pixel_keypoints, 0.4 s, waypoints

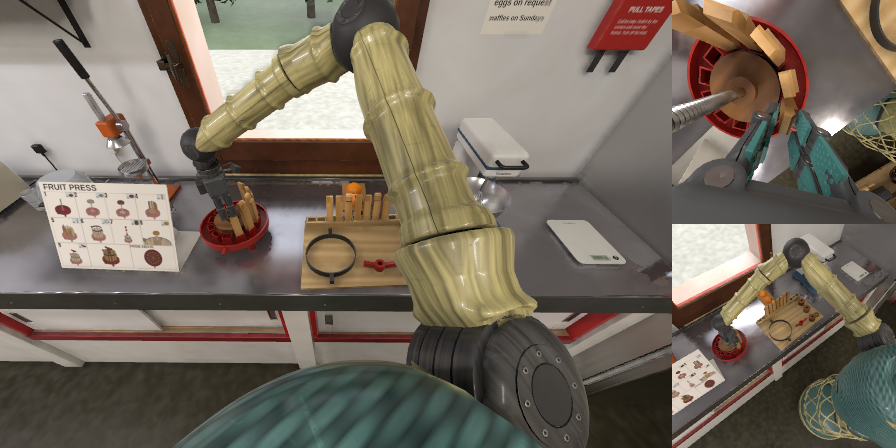R -355 -44 834, 0 70 71, 49 62 -61, 24. Base. Head -40 45. Camera 752, 0 -71 -71

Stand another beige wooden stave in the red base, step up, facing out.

R374415461386459466389471465 B500500500 E500500
